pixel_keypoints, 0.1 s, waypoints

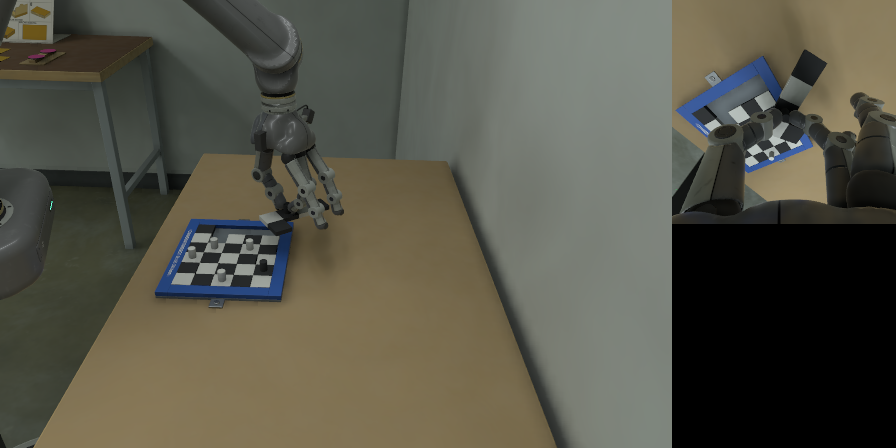R -94 -44 1016, 2 87 49, 85 25 -47, 7, tips 0 -14 175, 30 95 176, 0 16 177, -30 99 175. Base. Camera 588, 3 -86 -51

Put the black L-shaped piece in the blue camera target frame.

R410369536414455532417461529t500519490i500500500m500469484r500500500 B501500500
